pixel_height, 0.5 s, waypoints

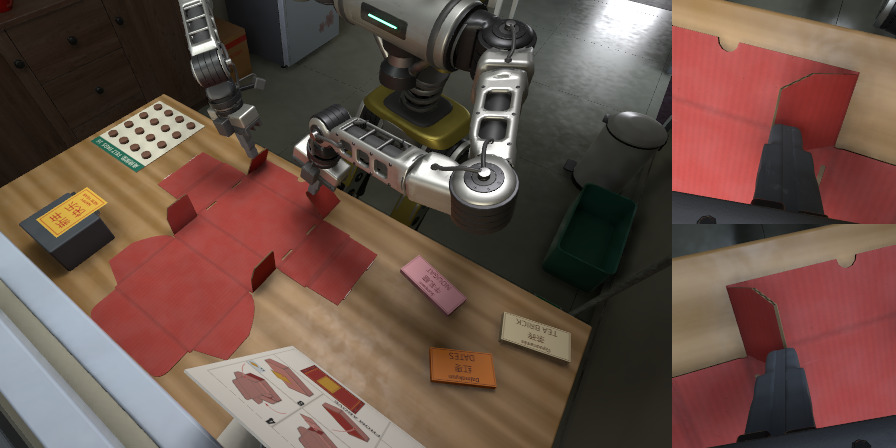R -193 615 686, 24 97 -7, 79 -23 -57, 0. L -43 630 586, -18 96 19, 77 26 -58, 0. Base. Camera 699, 1 79 61, 100 -1 0

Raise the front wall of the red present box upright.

R218164091501501520558 L331170110464495504534 B500500500
